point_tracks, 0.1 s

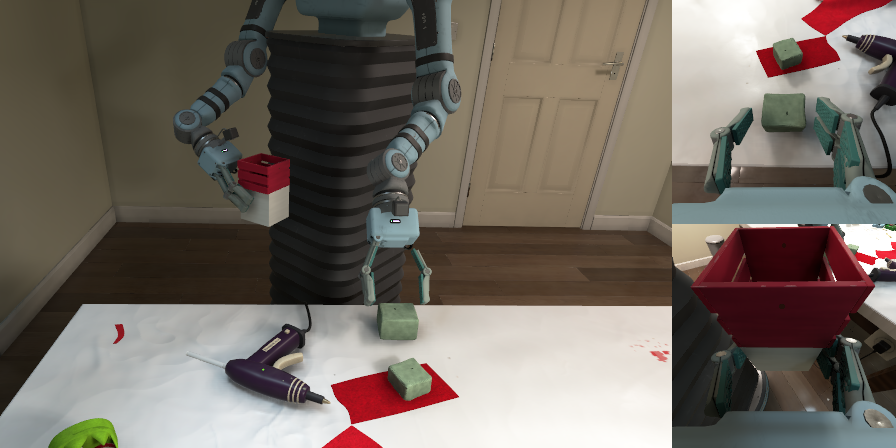R -176 -64 1055, 71 69 -14, -49 34 -80, 77. L 100 117 782, 2 94 -34, -100 -1 -9, 78. Camera 485, 5 -91 -42
0: (219.5, 158.2, 1.072)
1: (269.1, 188.2, 1.094)
2: (242.0, 200.9, 1.016)
10: (391.2, 225.8, 0.823)
11: (366.4, 294.5, 0.778)
12: (425.2, 294.0, 0.786)

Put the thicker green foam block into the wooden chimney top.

0: (219.6, 157.9, 1.072)
1: (267.7, 188.7, 1.090)
2: (243.7, 199.9, 1.021)
10: (391.9, 232.8, 0.820)
11: (366.8, 302.1, 0.774)
12: (425.9, 301.8, 0.783)
